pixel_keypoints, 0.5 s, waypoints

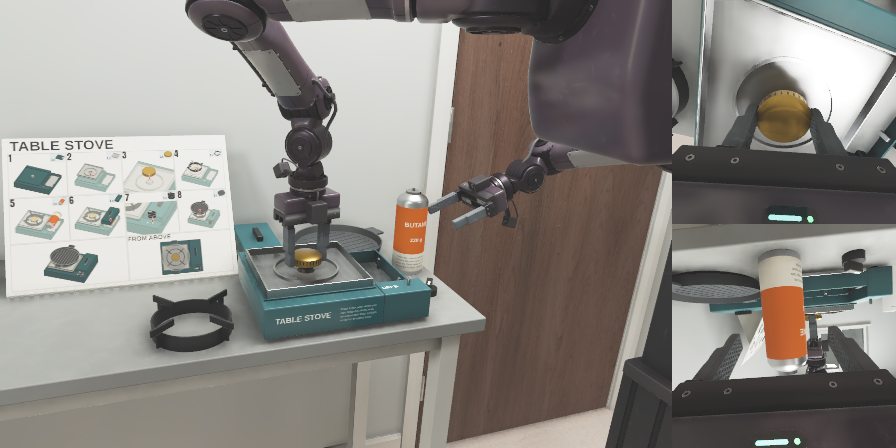R 236 -19 1179, -89 42 -18, 33 32 -89, 96. L -55 59 999, -4 94 33, 85 -14 51, 56. Base. Camera 476, 4 -94 -33

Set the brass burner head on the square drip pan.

R654452500 L471455500485554466454543533 B500500500
